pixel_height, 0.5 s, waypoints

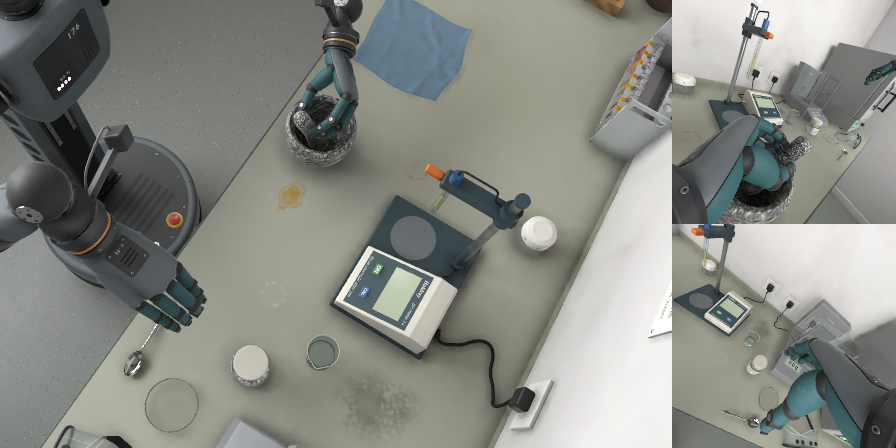R -140 876 209, 0 100 0, 86 0 -51, 96, tips 15 -12 123, 21 106 124, 4 106 125, -13 107 122, -28 104 102. L 61 1076 543, -64 41 -66, -66 16 74, 21, tips 15 -31 123, 20 -67 125, 4 -68 125, -13 -66 121, -28 -66 109. Camera 1205, 10 94 31, 99 -10 0

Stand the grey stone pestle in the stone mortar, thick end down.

R159277329500500500500 L305122127502500496485t502475490i500515495m500508497r500502499l500500500
